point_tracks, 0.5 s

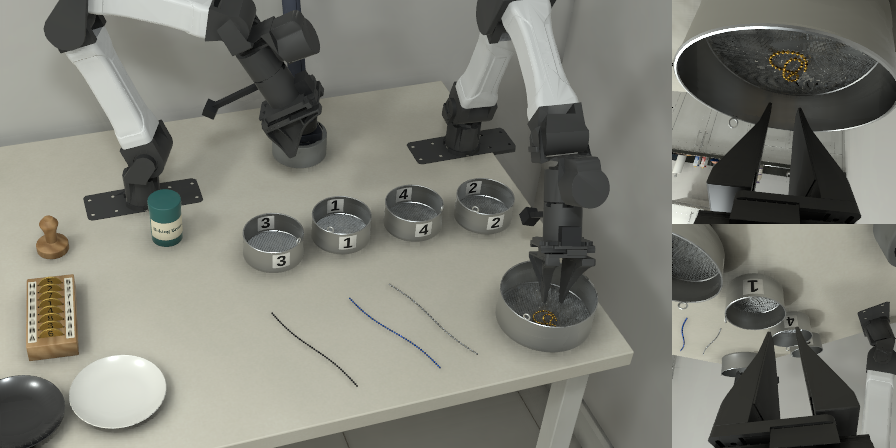R -76 -126 1792, 48 68 55, 5 -65 75, 22. L 330 109 1661, -1 100 8, 100 1 7, 24. Camera 1206, 4 -76 -65
0: (251.0, 91.9, 1.725)
1: (288.0, 154.1, 1.776)
2: (290.2, 138.7, 1.808)
10: (553.8, 215.7, 1.651)
11: (565.7, 294.2, 1.662)
12: (537.5, 294.1, 1.659)

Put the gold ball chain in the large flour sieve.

0: (251.0, 92.1, 1.725)
1: (287.9, 154.3, 1.776)
2: (290.2, 138.8, 1.808)
10: (545.2, 148.9, 1.636)
11: (562.6, 227.5, 1.647)
12: (534.9, 229.4, 1.640)
